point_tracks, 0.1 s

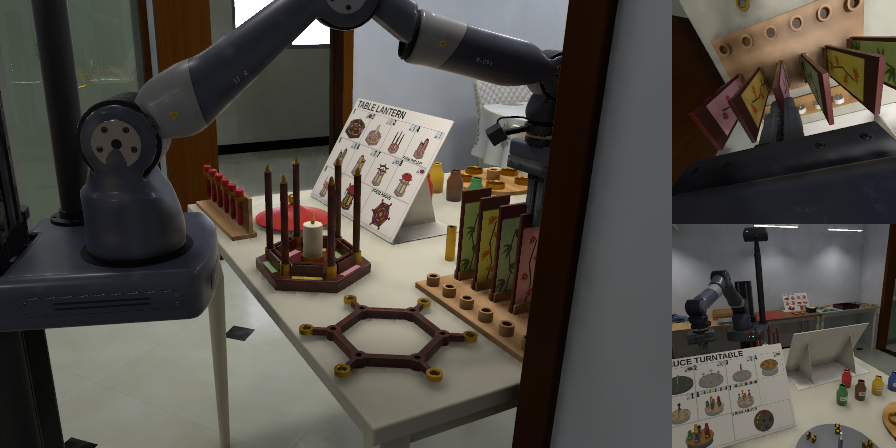R 322 -11 966, -1 94 33, -44 -30 85, 5. Base. Camera 483, 1 -94 -33
0: (544.9, 142.4, 0.926)
1: (541.0, 218.5, 0.955)
2: (529.9, 214.0, 0.976)
base: (0.000, 0.000, 0.000)

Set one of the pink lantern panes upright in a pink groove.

0: (546.5, 131.2, 0.920)
1: (541.5, 207.6, 0.951)
2: (532.5, 204.1, 0.968)
